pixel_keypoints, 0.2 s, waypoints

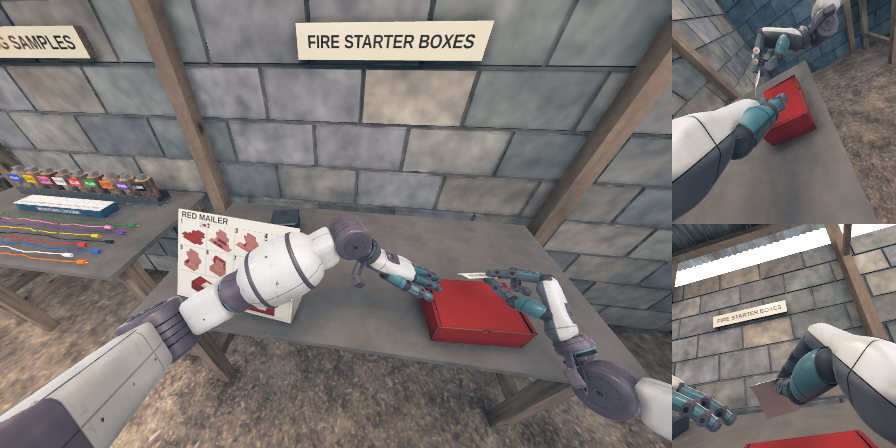R 404 137 574, -57 -24 79, 37 -93 -2, 0, tips 22 48 152, 26 63 155, 9 56 79. L 160 200 630, 6 78 62, -99 12 -6, 35, tips 73 -128 92, 37 -177 120, 6 -189 126. Base. Camera 1457, 0 -78 -62

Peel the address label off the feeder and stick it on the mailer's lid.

R736644499668610499673595499t502509497i501491497m500500501 L585561527568603526587600525t500500500i500501501m500500499 B500499500
